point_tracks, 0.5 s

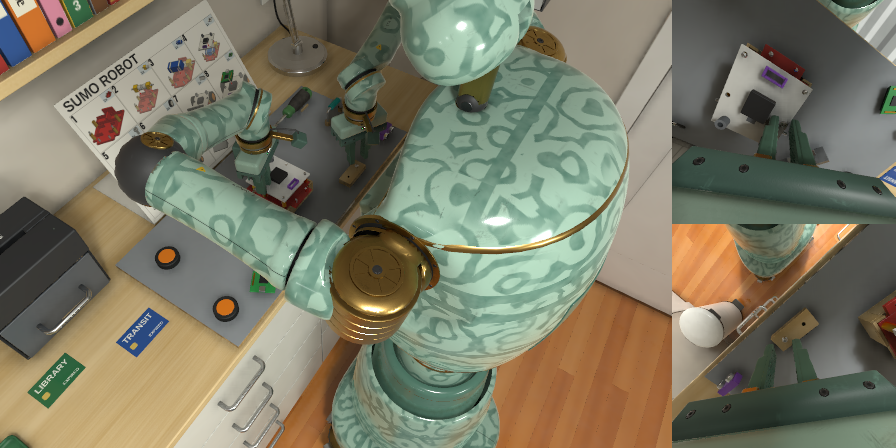R 48 -155 1134, 0 58 82, -88 39 -28, 24. L -152 -83 1055, 0 58 81, -26 78 -56, 16. Base. Camera 897, 1 -58 -82
0: (358.6, 114.0, 1.036)
1: (364.9, 150.9, 1.140)
2: (348.0, 157.8, 1.128)
10: (254.8, 142.3, 0.958)
11: (259.6, 189.6, 1.045)
12: (265.4, 176.9, 1.065)
base: (0.000, 0.000, 0.000)

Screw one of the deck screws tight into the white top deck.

0: (358.3, 114.1, 1.036)
1: (364.8, 150.9, 1.140)
2: (347.8, 157.8, 1.128)
10: (254.6, 143.1, 0.959)
11: (260.4, 187.5, 1.050)
12: (263.6, 180.4, 1.062)
